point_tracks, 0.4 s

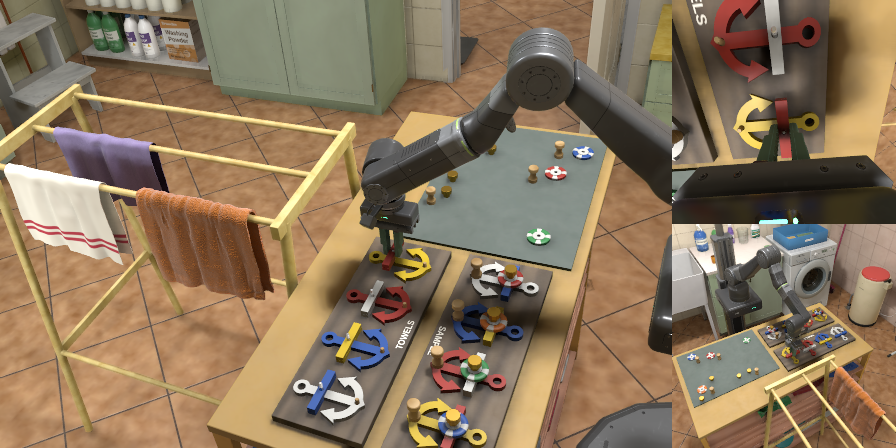R 120 53 1566, 12 76 64, -91 -18 38, 15. Base. Camera 1109, -12 -76 -64
0: (387.7, 203.7, 1.490)
1: (399.6, 249.7, 1.560)
2: (384.0, 246.4, 1.573)
base: (0.000, 0.000, 0.000)

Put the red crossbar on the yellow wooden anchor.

0: (388.2, 207.3, 1.496)
1: (398.6, 252.6, 1.567)
2: (385.8, 249.9, 1.578)
